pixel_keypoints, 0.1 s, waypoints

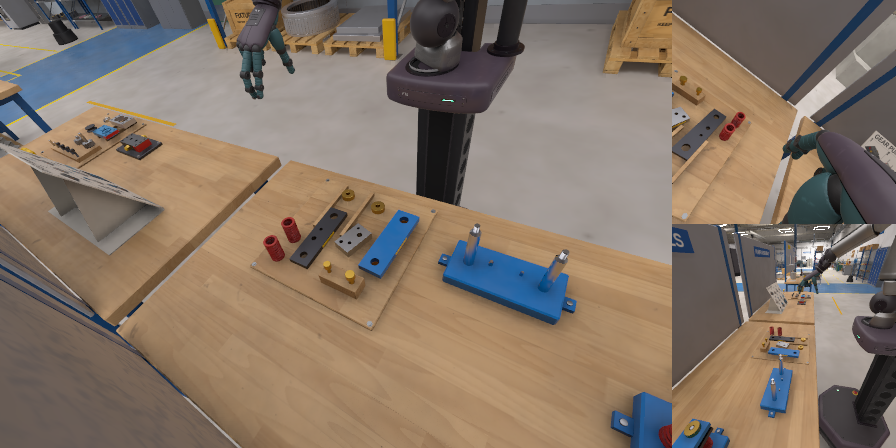R -138 -321 698, 17 66 73, -56 68 -48, 96, tips 15 -12 123, 24 105 124, 6 106 125, -10 40 66, -21 39 60. Base. Camera 575, -17 -66 -73

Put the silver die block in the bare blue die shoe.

R427232555459296546427333550t500500500i499500500m500500500r500500500l500500500 B500500500
